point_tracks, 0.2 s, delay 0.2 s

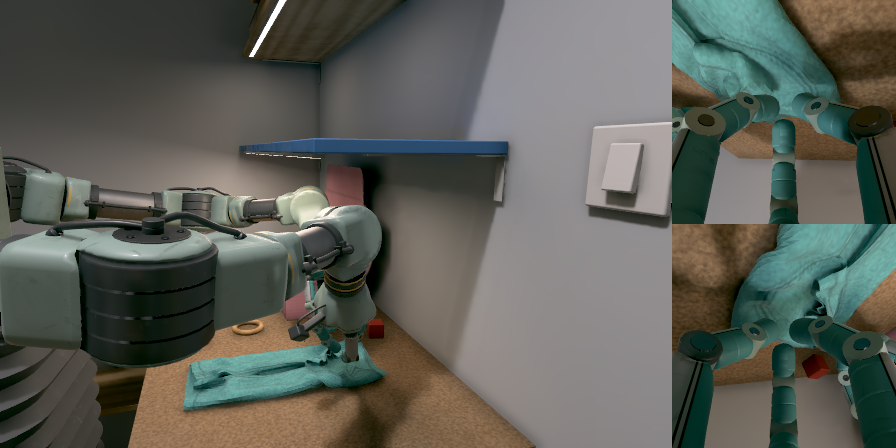R 14 204 694, 1 80 60, -23 -59 78, 11, tips 0 -13 147, 12 7 147, -11 6 147. L -5 189 800, 21 95 -24, -18 28 94, 11, tips 0 16 147, 11 -6 146, -11 -6 146. Base. Camera 385, 1 -99 -17
0: (343.7, 296.2, 0.622)
1: (345.5, 354.1, 0.682)
2: (341.0, 339.1, 0.706)
3: (0.000, -0.013, 0.147)
4: (0.012, 0.007, 0.147)
5: (-0.011, 0.006, 0.147)
10: (319.9, 261.1, 0.829)
11: (331.0, 322.6, 0.815)
12: (333.7, 321.6, 0.785)
13: (0.000, 0.016, 0.147)
14: (0.011, -0.006, 0.146)
15: (-0.011, -0.006, 0.146)
base: (0.000, 0.000, 0.000)

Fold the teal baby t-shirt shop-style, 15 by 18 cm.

0: (297.9, 280.4, 0.601)
1: (311.6, 350.0, 0.644)
2: (305.1, 330.0, 0.682)
3: (0.000, -0.022, 0.146)
4: (0.019, 0.011, 0.147)
5: (-0.018, 0.011, 0.146)
10: (283.9, 249.2, 0.800)
11: (297.7, 310.7, 0.808)
12: (299.2, 312.0, 0.764)
13: (0.000, 0.022, 0.147)
14: (0.019, -0.011, 0.147)
15: (-0.019, -0.011, 0.147)
base: (0.000, 0.000, -0.001)
